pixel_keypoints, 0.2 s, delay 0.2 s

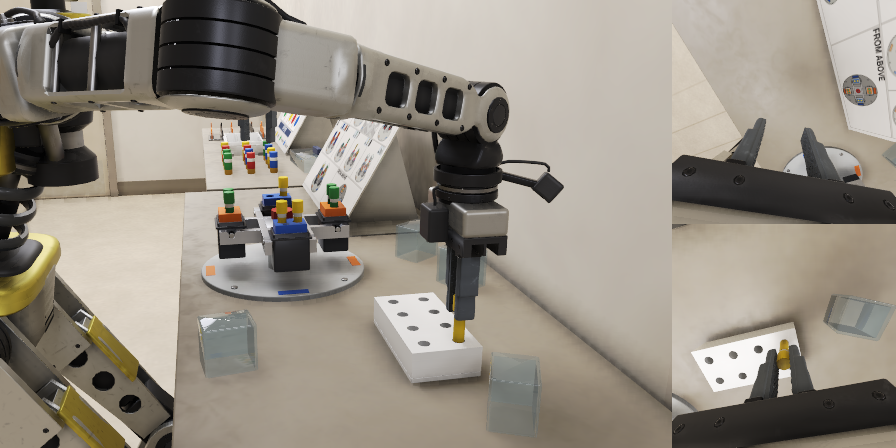R 136 88 733, 0 96 27, 19 27 -94, 15. L -151 -171 1292, 0 96 28, 91 11 -39, 46. Base. Camera 367, 0 -96 -28

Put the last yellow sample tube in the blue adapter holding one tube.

R628402488620560479626570497 L419272500 B500500500
